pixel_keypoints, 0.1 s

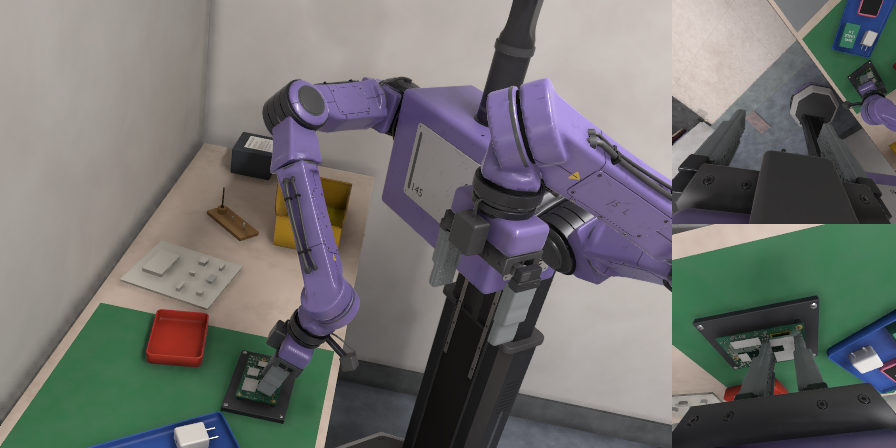R -115 268 1226, -51 71 48, -13 49 -86, 27. L 147 85 772, -15 85 51, -49 -52 70, 94. Base. Camera 918, 15 -85 -51

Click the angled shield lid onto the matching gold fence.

R466668502434727493431739512 L663474500 B500500500
